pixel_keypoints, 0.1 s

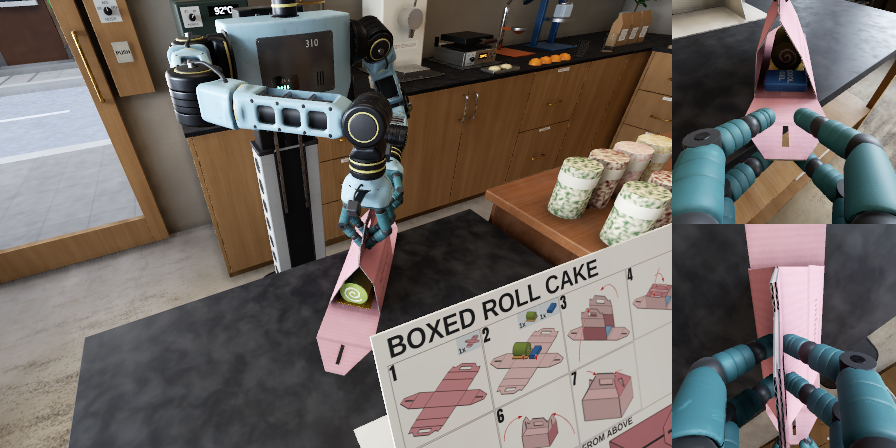R 57 23 647, 4 81 58, -95 -15 28, 0, tips 19 -8 128, 19 5 127, -19 6 128, -19 -6 128. L 108 -42 842, -22 87 -43, -97 -12 23, 14, tips 19 15 131, 19 -15 131, -19 -15 131, -19 15 131. Base. Camera 522, -4 -81 -59

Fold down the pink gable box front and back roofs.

R530437507535523507524520507t500512494i500482489m500478486r500522486 L551413499535471500552475498t500499500i500500500m500499500r500500500 B500500500
